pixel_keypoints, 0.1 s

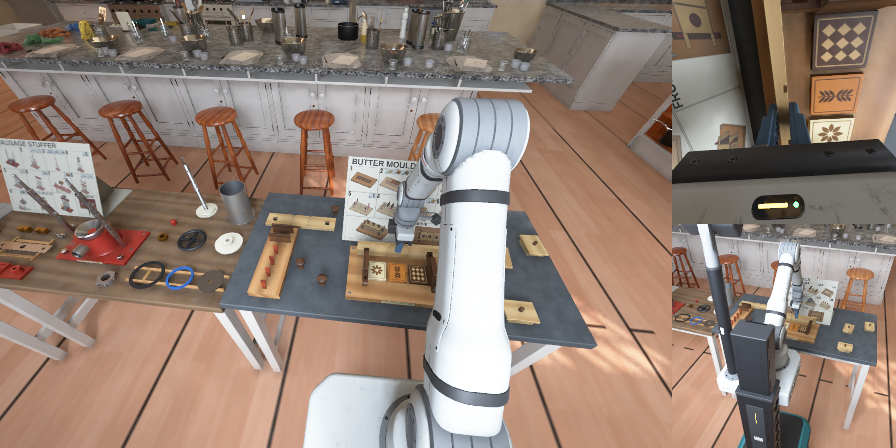R 206 75 887, 0 69 72, -8 72 -69, 11. Base. Camera 1563, 0 -69 -72

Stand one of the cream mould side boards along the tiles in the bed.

R567499489560533486561540494 B500500500
